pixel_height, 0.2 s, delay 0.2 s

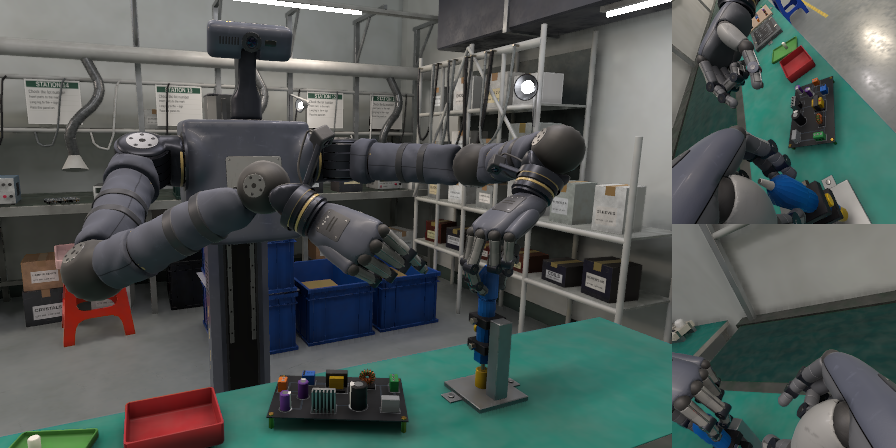R 99 161 617, 76 56 33, 39 0 -92, 18, tips 15 24 125, 15 70 125, 6 44 74, -10 40 66, -22 39 59. L 228 207 676, 0 100 0, 89 0 46, 27, tips 15 -26 124, 24 -68 126, 6 -68 126, -10 -40 66, -22 -39 60. Base. Camera 381, 0 18 98, 100 0 0

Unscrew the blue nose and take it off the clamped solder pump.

R408261220500500500501t500499500i500501500m500500501r500500500l500500500 L488281174500513500481t501491497i499507498m500506498r500499498l501500499 B500500500
